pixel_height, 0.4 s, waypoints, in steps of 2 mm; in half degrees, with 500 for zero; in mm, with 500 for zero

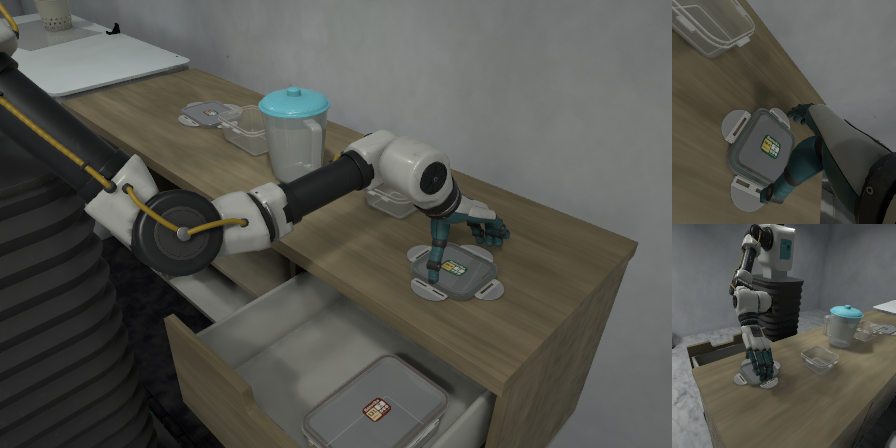R 195 521 698, 14 98 -11, 71 -2 70, 96, tips 15 -21 118, 21 115 119, 4 116 119, -13 117 116, -28 114 95. Camera 1379, 0 54 84, 100 0 0

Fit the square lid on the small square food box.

R459260428499500500500t500498499i500501500m500500500r500500500l500500500
